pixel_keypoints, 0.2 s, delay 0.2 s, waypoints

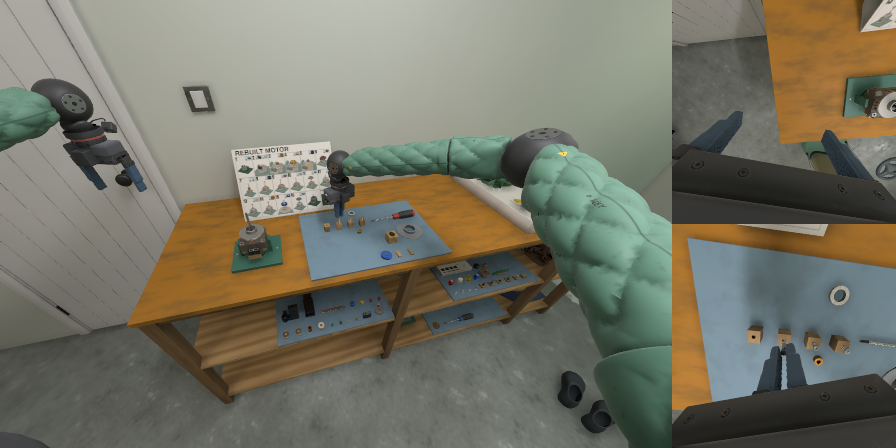R 12 -40 886, 0 78 63, 83 -35 44, 8. L -601 -107 625, 0 78 63, 100 5 -6, 110. Camera 1461, 0 -78 -63

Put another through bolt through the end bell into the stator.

R485428411484474421488473416 L256377499307443499264440499
